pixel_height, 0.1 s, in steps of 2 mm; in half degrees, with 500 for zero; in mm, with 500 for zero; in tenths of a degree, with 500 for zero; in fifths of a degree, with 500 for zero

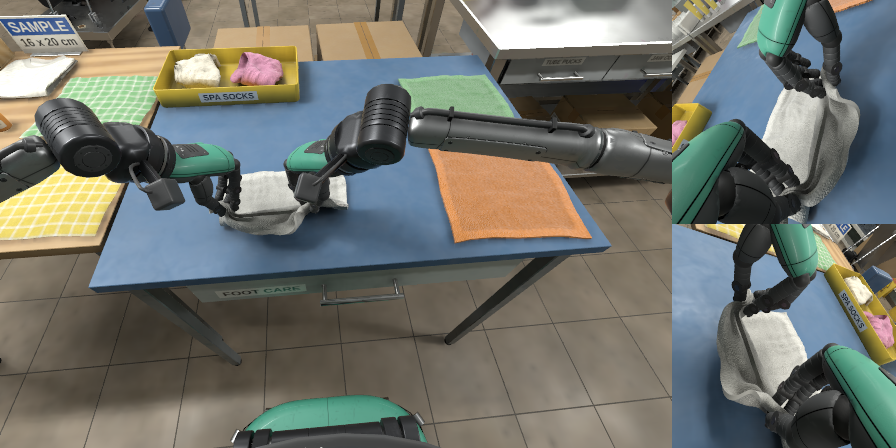R -37 398 321, 0 100 -1, -77 0 64, 4, tips 18 38 124, 20 59 126, 3 54 126, -13 48 122, -28 50 109. L -172 396 312, 0 100 0, -64 0 -77, 4, tips 13 -33 125, 21 -51 126, 2 -52 126, -12 -48 122, -28 -85 110. Base. Head -5 47. Camera 1266, 1 82 57, 100 -1 0

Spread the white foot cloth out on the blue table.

R318197435500500500496t502538478i499476489m501488494r500499499l500501500 L236199437500500500496t507458479i498524488m503513493r500500500 B493509501
